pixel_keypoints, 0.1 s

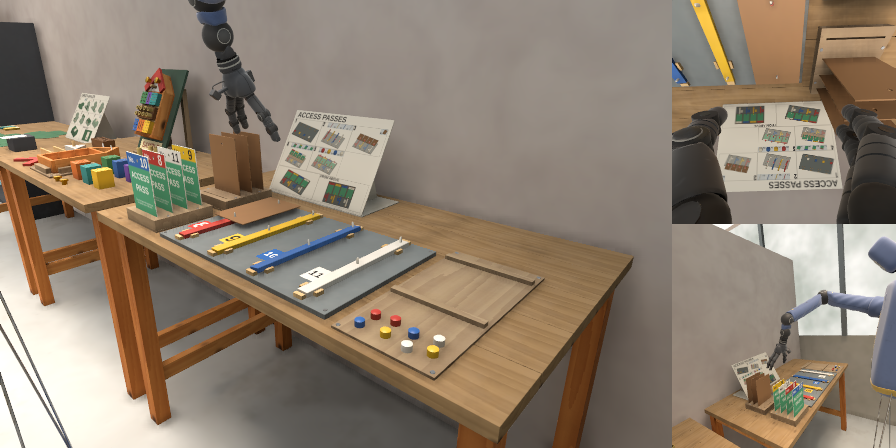R -224 -266 1305, 26 77 59, -67 -29 68, 152, tips 0 -88 177, 15 87 178, -15 86 178. Base. Camera 444, -1 -94 -35

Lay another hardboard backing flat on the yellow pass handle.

R391296520423361522393349516t500500500i500500500m500499500 B500500500
